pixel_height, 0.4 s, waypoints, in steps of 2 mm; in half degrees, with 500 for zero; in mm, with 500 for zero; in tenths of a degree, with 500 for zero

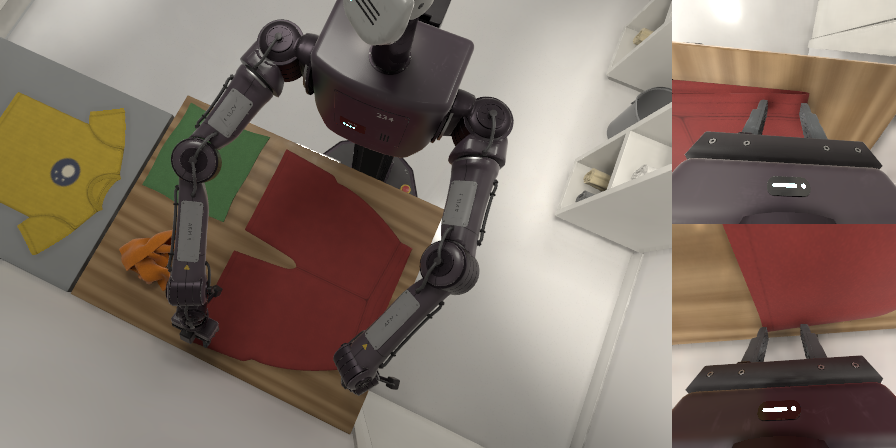R -382 1134 -102, -21 87 -45, 91 0 -42, 46. L 59 1137 -163, 0 100 1, -42 0 -91, 46. Base. Camera 2011, 0 98 19, 100 0 0

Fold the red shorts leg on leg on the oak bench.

R197338434500500500497 L355360432500500500497 B500500500
